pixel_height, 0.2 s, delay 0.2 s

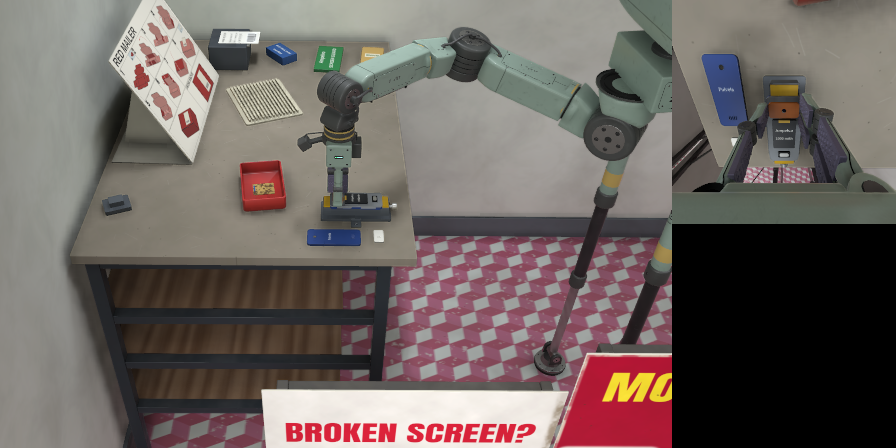R 18 976 1268, 0 100 0, 0 0 100, 38. Base. Camera 1034, 1 64 76, 100 -1 0

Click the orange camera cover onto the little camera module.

R337194050500500499492 B500500500
